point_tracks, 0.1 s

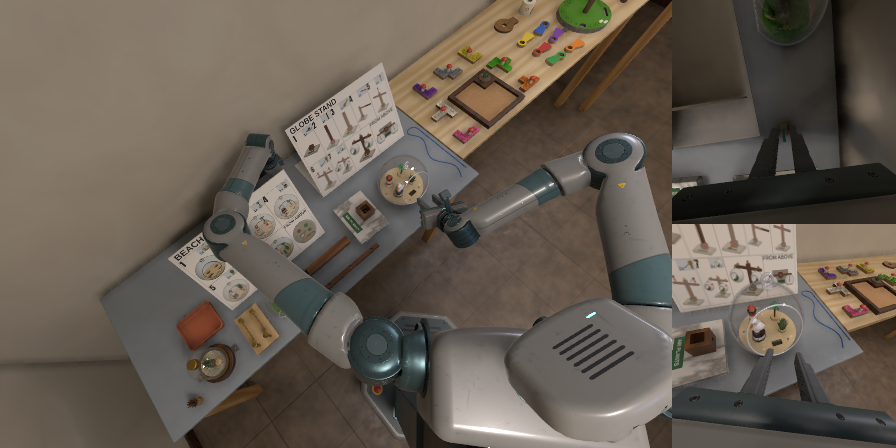R 304 -79 1065, -8 -38 92, 98 -22 -1, 39. L -211 -143 1216, 9 37 92, -65 -68 33, 21. Base. Camera 1898, -9 -37 -93
0: (440.1, 211.7, 0.954)
1: (417.5, 201.3, 1.065)
2: (435.0, 197.4, 1.065)
10: (271.0, 168.6, 1.105)
11: (276.4, 181.8, 1.223)
12: (282.7, 188.8, 1.209)
base: (0.000, 0.000, 0.000)

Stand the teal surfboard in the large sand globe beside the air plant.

0: (440.0, 211.7, 0.954)
1: (417.5, 201.3, 1.065)
2: (434.9, 197.3, 1.065)
10: (271.1, 168.4, 1.105)
11: (278.2, 183.4, 1.220)
12: (281.3, 186.8, 1.213)
